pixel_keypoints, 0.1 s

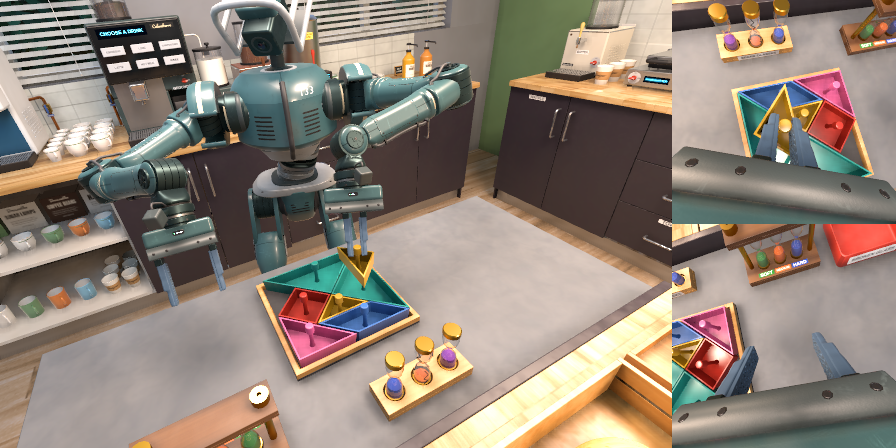R -243 118 614, 28 96 4, -92 27 -29, 70. L 41 50 681, 8 100 -1, -100 8 4, 15. Base. Camera 561, -8 -84 -54

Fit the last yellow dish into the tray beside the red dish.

R320506478364596471309617482 L489449506488540506499539506 B500500500
